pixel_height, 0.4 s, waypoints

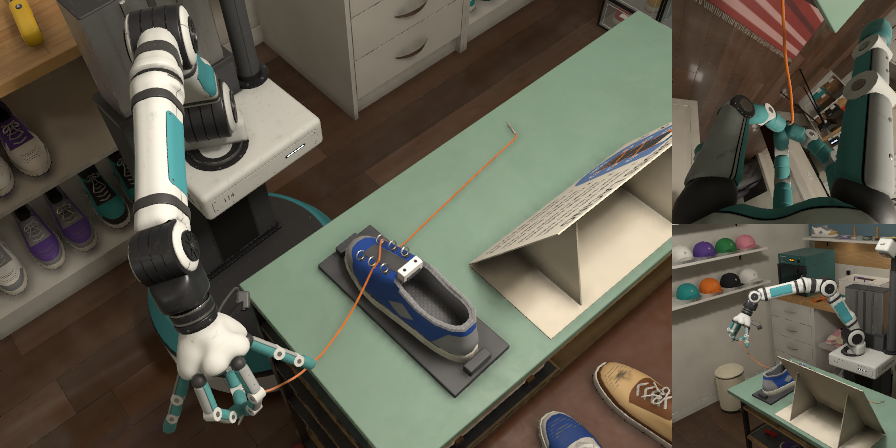R -205 941 363, 29 81 -51, 26 -58 -78, 1, tips 0 -11 132, 106 -34 136, 6 6 134, -6 3 132, -106 -34 135. Base. Camera 1114, -7 81 58, 100 8 0

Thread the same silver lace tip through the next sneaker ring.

R277364256494499489499t500501499i500500500m497496497r504500498l500500500 B500500500
